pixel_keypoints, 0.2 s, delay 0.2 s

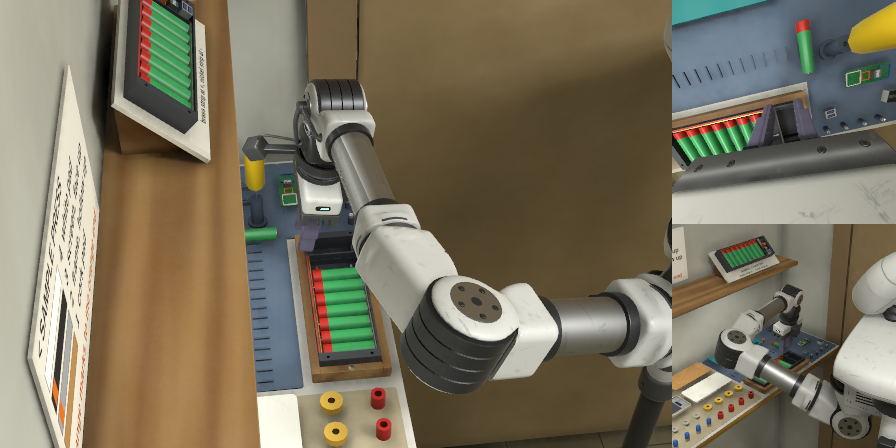R -41 11 1408, -18 67 72, -12 -74 66, 28. Camera 1021, 0 -73 -68

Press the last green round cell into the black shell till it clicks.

R468408530438514525435474524
